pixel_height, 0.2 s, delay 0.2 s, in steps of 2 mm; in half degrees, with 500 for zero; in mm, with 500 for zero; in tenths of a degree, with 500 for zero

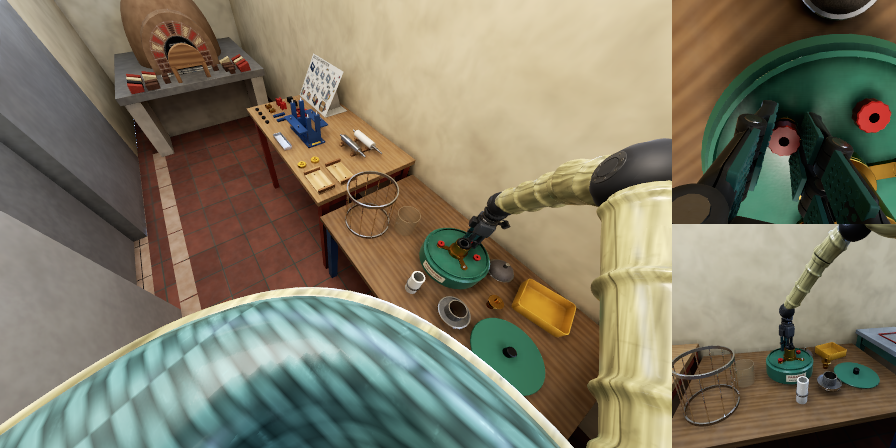R 576 807 525, 0 100 0, -42 0 -91, 23. Base. Camera 1624, 0 80 61, 100 0 0

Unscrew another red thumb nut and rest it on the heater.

R469240408500390500492 B500500500
